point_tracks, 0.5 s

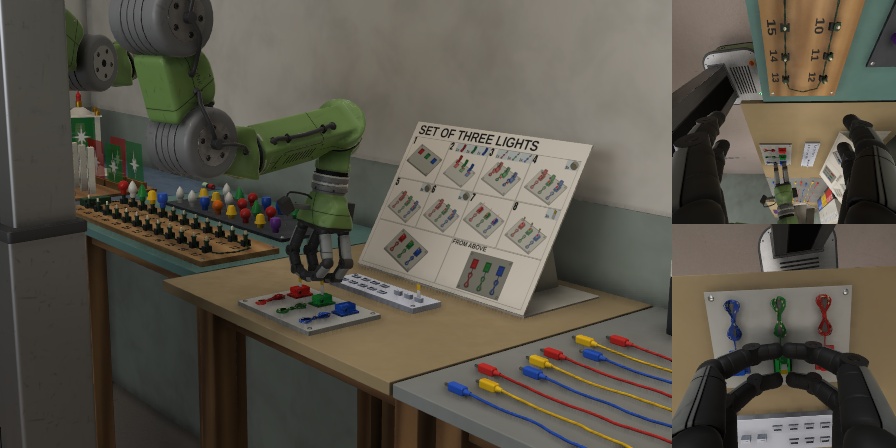R -35 95 1635, -16 98 13, -59 -20 79, 0, tips 18 -8 130, 18 6 130, -18 9 132, -18 -9 131. L -264 -131 1946, 21 97 -10, 82 -12 56, 126, tips 18 74 147, 18 -74 147, -18 -74 147, -18 74 147. Base. Camera 489, 0 -98 -21
0: (325.0, 208.7, 1.619)
1: (317.1, 282.7, 1.627)
2: (310.0, 279.7, 1.643)
3: (0.018, -0.008, 0.130)
4: (0.018, 0.006, 0.130)
5: (-0.018, 0.009, 0.132)
6: (-0.018, -0.009, 0.131)
10: (186.6, 95.5, 1.958)
11: (231.7, 152.2, 1.987)
12: (163.8, 158.2, 1.905)
13: (0.018, 0.074, 0.147)
14: (0.018, -0.074, 0.147)
15: (-0.018, -0.074, 0.147)
16: (-0.018, 0.074, 0.147)
base: (0.000, 0.000, 0.000)

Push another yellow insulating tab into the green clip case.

0: (325.1, 215.1, 1.622)
1: (317.2, 289.0, 1.629)
2: (310.1, 285.9, 1.645)
3: (0.018, -0.007, 0.130)
4: (0.018, 0.005, 0.129)
5: (-0.018, 0.004, 0.129)
6: (-0.018, -0.006, 0.129)
10: (186.6, 95.6, 1.958)
11: (231.8, 152.2, 1.987)
12: (164.0, 158.3, 1.905)
